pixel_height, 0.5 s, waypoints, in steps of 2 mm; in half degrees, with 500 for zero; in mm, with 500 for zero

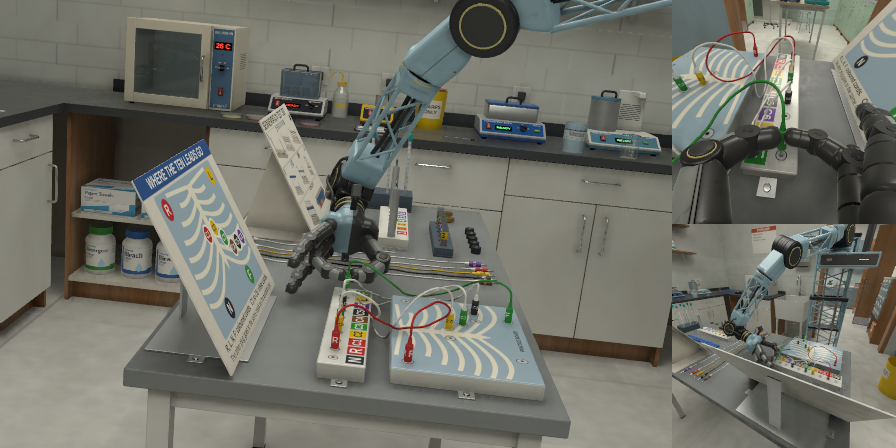R 61 442 1418, 0 41 -91, -100 -1 -1, 2, tips 0 -15 158, 30 95 177, 0 10 161, -30 95 176. Camera 1298, 2 24 97, 100 -9 0

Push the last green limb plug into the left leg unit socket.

R346275427500500500498t500516489i500500500m500473480r500500500
